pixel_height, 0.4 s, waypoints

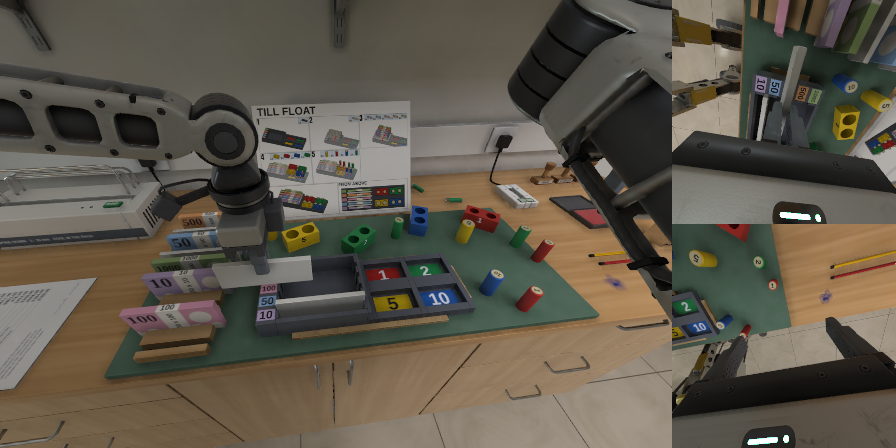R 477 214 323, 0 100 0, 99 0 13, 110. L -117 297 254, -1 100 0, -12 0 99, 8. Base. Camera 435, 0 65 76, 100 0 0

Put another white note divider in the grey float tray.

R636194221 L314262133500500499492 B500500500
